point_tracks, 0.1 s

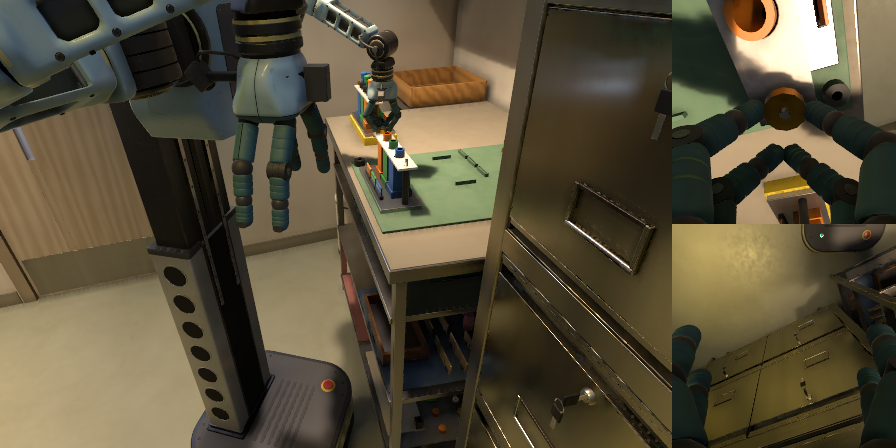R -51 -41 444, 6 85 52, 29 -51 81, 112, tips 19 -66 131, 19 66 131, -19 66 131, -19 -66 131. L 138 -292 1220, 7 80 59, -99 -3 16, 25, tips 19 21 130, 19 -20 131, -19 -7 130, -19 7 130. Base. Camera 1402, -6 -85 -52
0: (271.9, 66.9, 0.381)
1: (260.6, 214.9, 0.390)
2: (307.9, 160.2, 0.497)
3: (0.019, -0.066, 0.131)
4: (0.019, 0.066, 0.131)
5: (-0.019, 0.066, 0.131)
6: (-0.019, -0.066, 0.131)
10: (381.6, 82.9, 1.149)
11: (374.1, 123.9, 1.223)
12: (389.5, 123.7, 1.216)
13: (0.019, 0.021, 0.130)
14: (0.019, -0.020, 0.131)
15: (-0.019, -0.007, 0.130)
16: (-0.019, 0.007, 0.130)
base: (0.000, 0.000, 0.000)

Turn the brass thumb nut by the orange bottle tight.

0: (271.7, 66.9, 0.381)
1: (260.5, 215.0, 0.390)
2: (307.8, 160.2, 0.497)
10: (381.8, 81.1, 1.147)
11: (371.9, 122.4, 1.221)
12: (391.7, 122.0, 1.215)
13: (0.019, 0.030, 0.130)
14: (0.019, -0.029, 0.131)
15: (-0.019, -0.024, 0.130)
16: (-0.019, 0.024, 0.130)
